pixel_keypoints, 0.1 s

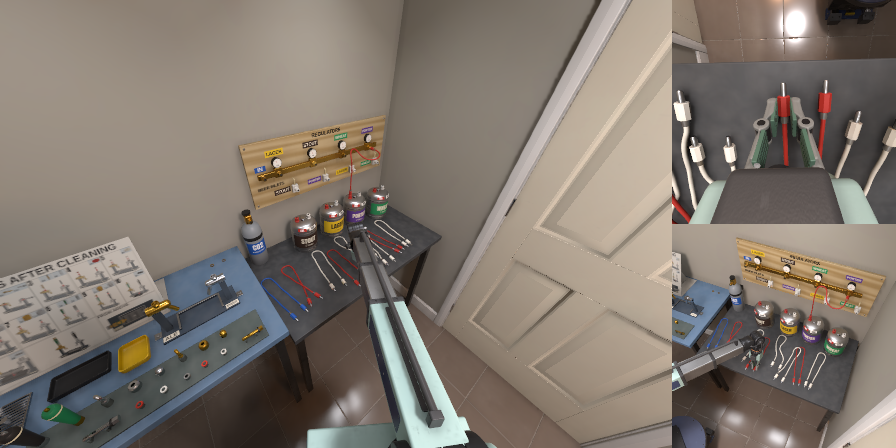R 136 233 1058, 22 90 38, -78 39 -49, 14. Head -4 38. Camera 865, 0 -79 -62

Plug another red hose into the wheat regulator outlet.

R523535489529566486526569492 E499500
